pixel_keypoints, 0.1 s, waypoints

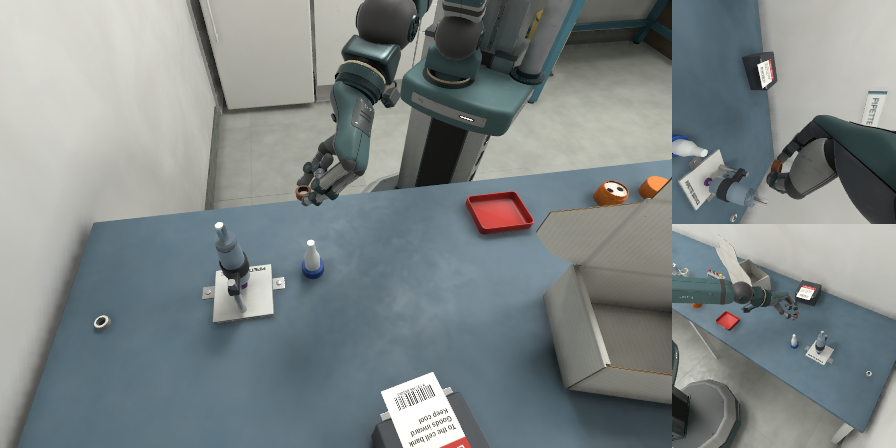R -39 -47 494, -68 58 44, 24 75 -62, 8, tips 16 30 124, 15 63 125, 7 43 67. Base. Camera 576, 0 -63 -78

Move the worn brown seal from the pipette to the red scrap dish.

R535354504469438498472453508t500503499i500497499m500500500 B429498542
